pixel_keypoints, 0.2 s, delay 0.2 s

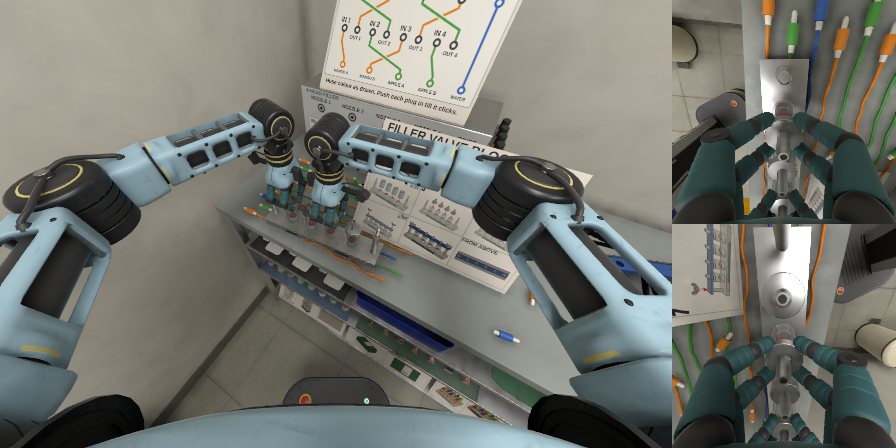R -14 -17 585, 0 61 79, -44 71 -55, 18, tips 19 -17 130, 19 17 130, -19 17 130, -19 -17 130. L -124 -61 619, 0 61 79, 44 -71 55, 18, tips 19 17 130, 19 -18 130, -19 -17 130, -19 16 130. Base. Head 0 52. Camera 553, 0 -61 -79

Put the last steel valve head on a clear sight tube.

R493440514495487505491496519t500509496i505484493m505485494r505516493 L446414513456464504451472517t499491497i503516494m503514495r503486494
